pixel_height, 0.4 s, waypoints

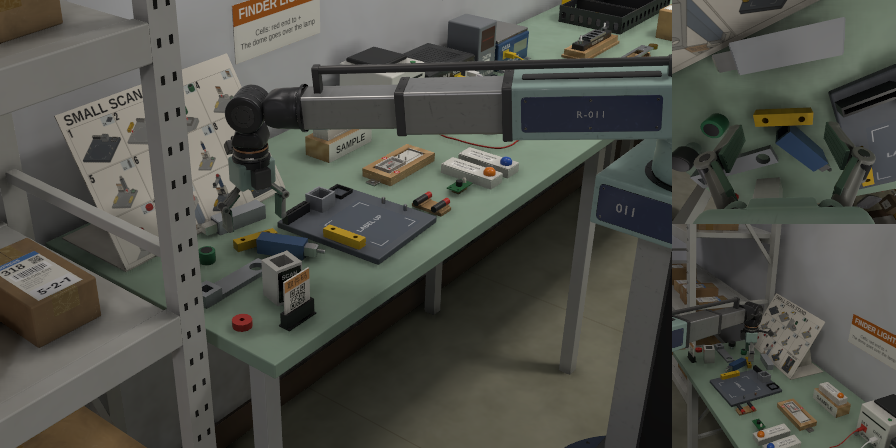R -160 881 1590, 0 100 0, 86 0 51, 96. Base. Camera 926, -1 49 87, 100 1 0

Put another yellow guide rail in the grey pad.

R255240007501500499501
